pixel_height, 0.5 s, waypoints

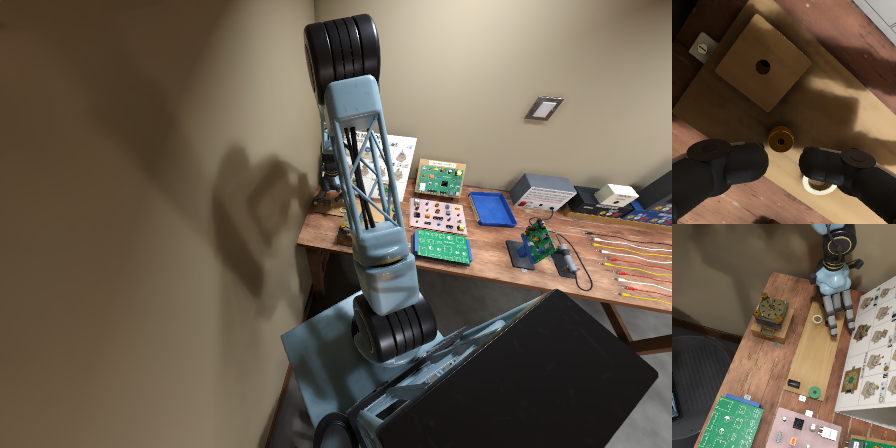R -15 789 733, 0 100 0, 90 0 43, 19, tips 0 -23 158, 30 123 159, 0 20 160, -30 125 157. Base. Camera 835, 0 80 60, 100 0 0

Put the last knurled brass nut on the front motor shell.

R332203027500500500501t500499500i500502498m500500500r500500500 B500500500
